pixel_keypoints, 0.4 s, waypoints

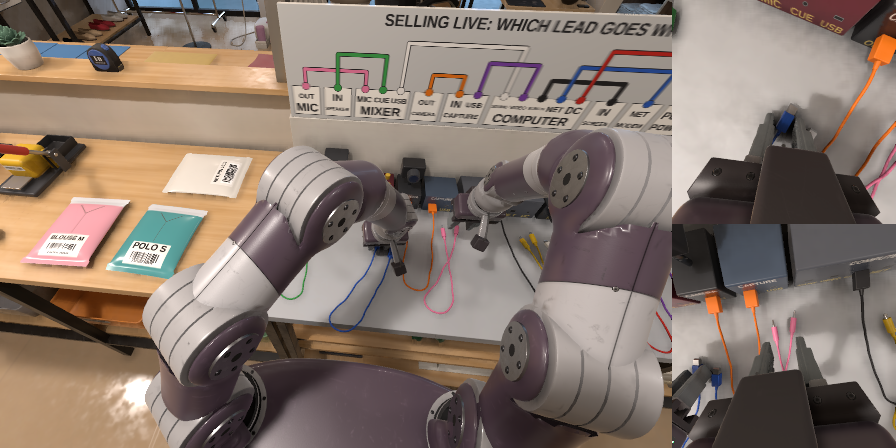R 303 -2 730, 2 31 95, 100 6 -4, 34. L 107 51 764, -2 31 95, 100 -4 3, 29. Base. Camera 650, 0 -62 -79

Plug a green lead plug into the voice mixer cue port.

R644470500 L549505492549525493533526493 B500500500
